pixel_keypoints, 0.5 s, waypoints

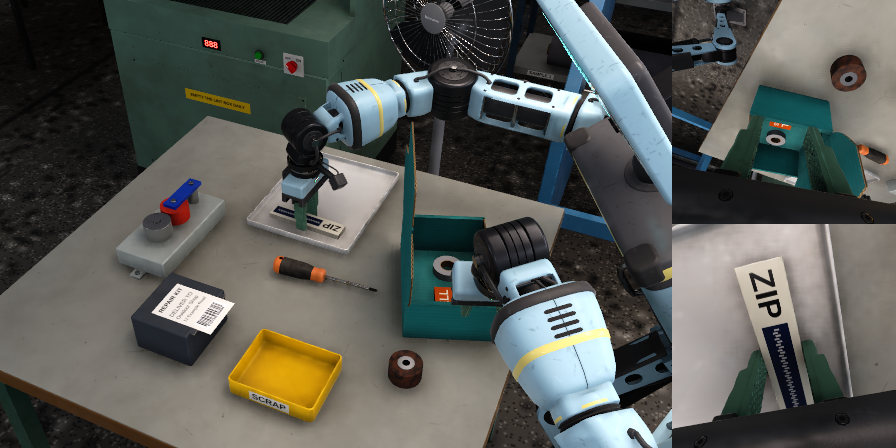R -60 -13 1476, 0 77 64, -45 57 -69, 35. L 214 122 1043, 3 43 90, -100 -3 5, 40. Base. Camera 948, 1 -77 -64

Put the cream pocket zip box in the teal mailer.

R472305402480381406465399409 L660579500 B500500500
